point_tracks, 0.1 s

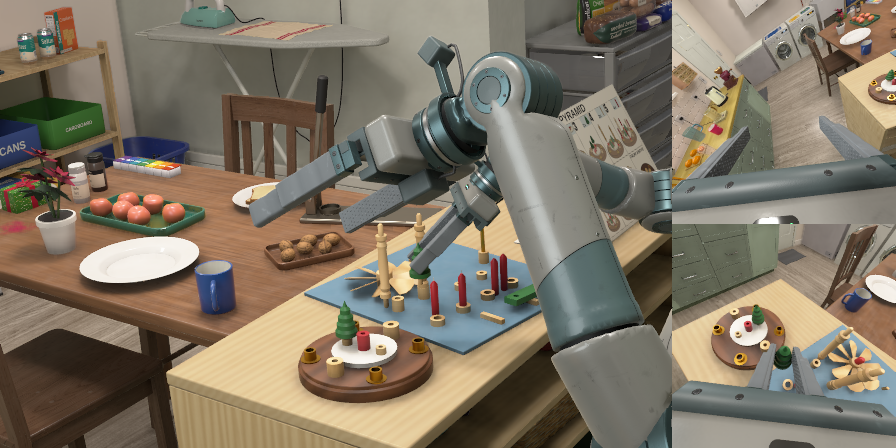R 140 62 1916, -65 72 25, -3 -35 94, 30. L -27 -9 1145, -71 41 57, 64 5 77, 128. Base. Camera 876, -9 -93 -35
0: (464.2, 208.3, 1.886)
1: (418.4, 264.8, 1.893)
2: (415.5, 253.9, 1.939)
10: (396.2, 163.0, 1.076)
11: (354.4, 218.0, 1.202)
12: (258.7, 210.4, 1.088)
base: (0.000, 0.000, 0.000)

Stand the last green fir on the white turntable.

0: (447.1, 224.6, 1.846)
1: (402.2, 283.1, 1.849)
2: (397.7, 274.1, 1.886)
10: (396.3, 163.0, 1.076)
11: (354.5, 217.9, 1.202)
12: (258.8, 210.2, 1.088)
